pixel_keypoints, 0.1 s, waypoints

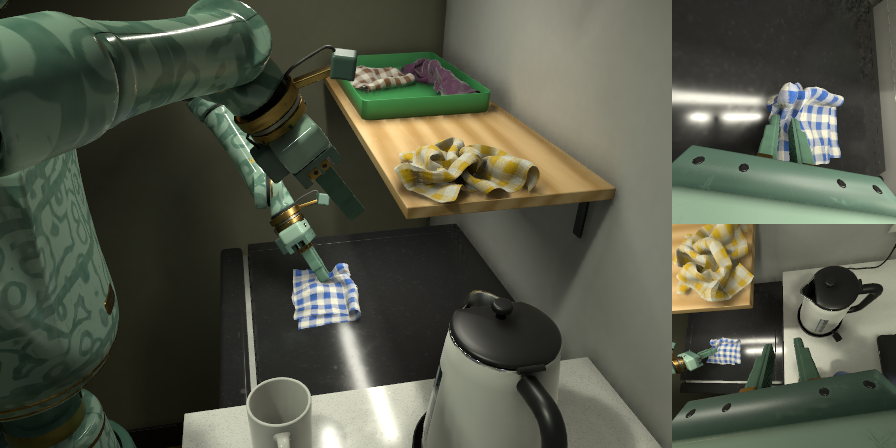R 10 -27 629, 54 62 57, 34 46 -82, 28. L -27 105 1165, 54 84 5, -7 10 -99, 14. Base. Camera 679, -1 -87 -48

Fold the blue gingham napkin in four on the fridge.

R446346501502450501517477501 L455499500485574500487570500 B500500500
